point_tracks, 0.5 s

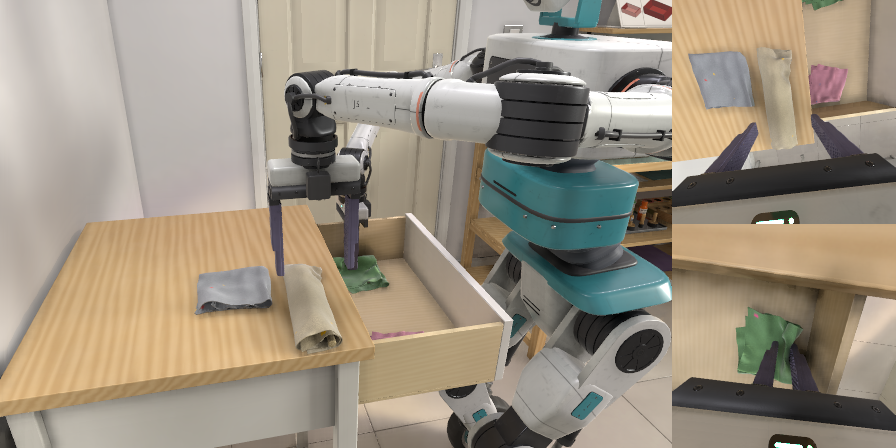R 37 95 1227, 0 92 38, -22 -37 90, 22. L -33 60 772, 0 91 41, 97 -9 21, 99. Base. Camera 1270, 0 -91 -41
0: (350.4, 216.4, 1.181)
1: (351.8, 264.8, 1.208)
2: (347.7, 257.4, 1.246)
10: (313.0, 189.6, 0.723)
11: (350.6, 257.5, 0.785)
12: (276.2, 265.3, 0.760)
base: (0.000, 0.000, 0.000)

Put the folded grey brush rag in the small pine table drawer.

0: (350.2, 207.4, 1.173)
1: (352.2, 256.6, 1.198)
2: (347.6, 248.5, 1.240)
